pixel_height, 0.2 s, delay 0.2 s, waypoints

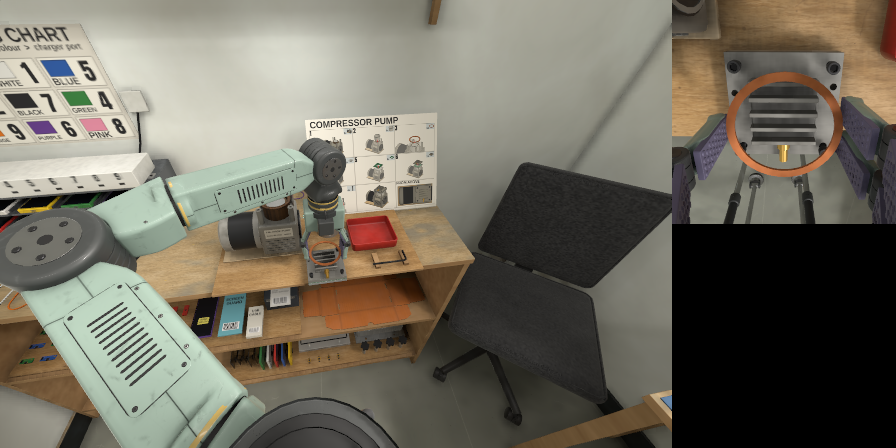R -27 478 424, 0 100 0, 99 0 16, 78. Base. Head -11 42. Camera 553, 0 67 74, 100 0 0

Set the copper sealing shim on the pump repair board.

R324252070501501500491 B500500500
